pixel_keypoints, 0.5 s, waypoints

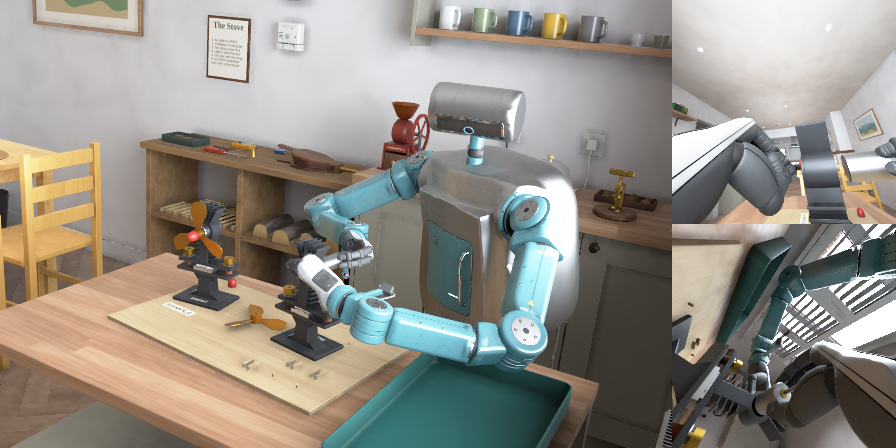R -1 81 1549, -64 18 -74, 75 -1 -66, 24, tips 15 28 124, 21 67 125, 4 67 125. L -75 100 1452, -45 8 89, 59 77 22, 0, tips 21 -44 80, 17 -48 124, 6 -43 74. Base. Camera 707, 7 -95 -29

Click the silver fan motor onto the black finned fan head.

R530540495491555492501556498t502523492i499484495m501491497 L489569503467577503461565503t500500500i499500500m500500500 B500500500
